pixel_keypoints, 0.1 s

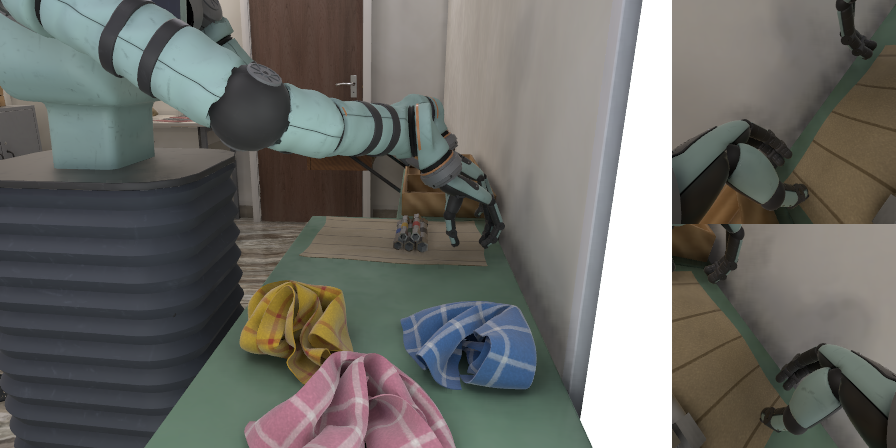R 214 25 815, 2 96 29, 100 -2 1, 32, tips 12 17 104, 18 62 105, 4 62 105. L 251 -27 984, 1 96 29, -94 -8 32, 34, tips 13 -16 104, 18 -62 105, 4 -63 105. Base. Camera 297, -1 -96 -29

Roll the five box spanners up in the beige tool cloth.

R636422504613531503649530503t500500500i500500500m500500500 L630394504611485505642488503t500501500i500500500m500499500 B500500500
